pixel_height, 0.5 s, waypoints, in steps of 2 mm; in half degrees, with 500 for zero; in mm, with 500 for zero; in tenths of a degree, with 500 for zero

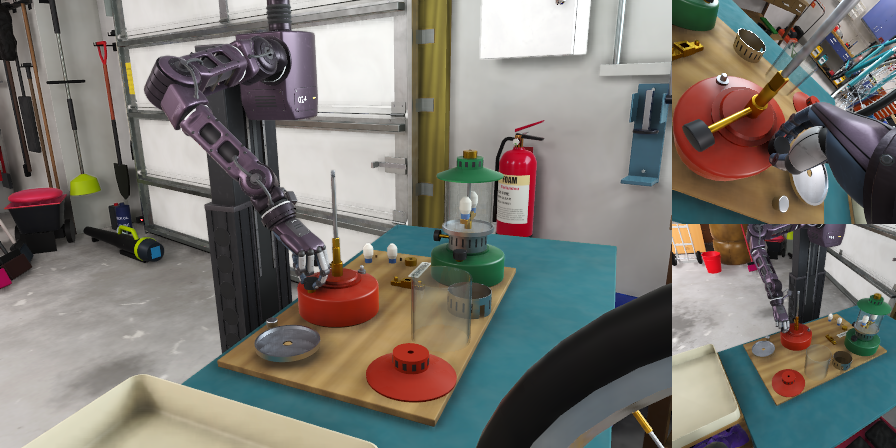R -63 368 908, -1 100 1, 82 1 -57, 19, tips 12 25 104, 20 57 105, 5 58 105, -8 34 54, -18 33 48. Base. Camera 1281, -1 28 96, 100 4 0

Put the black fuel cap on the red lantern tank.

R309278458499581499485t502517494i498491497m500492497r500500497l501500497 B500500500
